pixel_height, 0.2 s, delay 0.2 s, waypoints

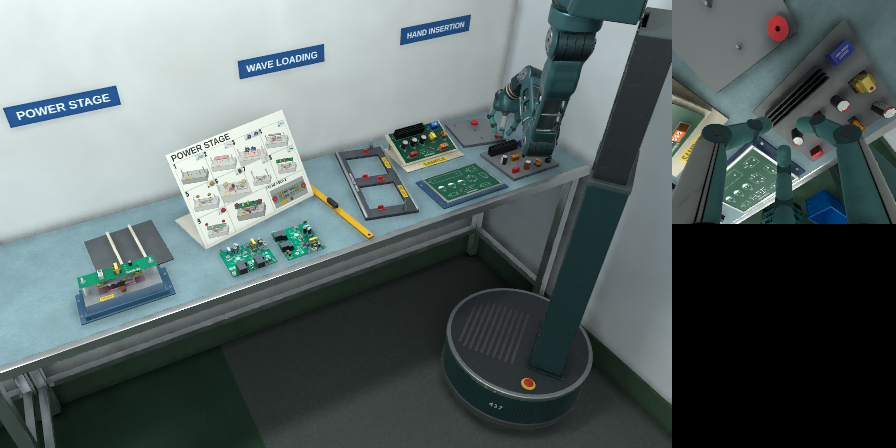R 587 1040 1826, 0 100 -1, 67 -1 -74, 35, tips 0 -26 152, 22 13 153, -23 13 153. Base. Camera 1145, 0 62 78, 100 1 0

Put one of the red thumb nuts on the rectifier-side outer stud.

R500126076501501500501t500499499i499500500m500500500 B500500500
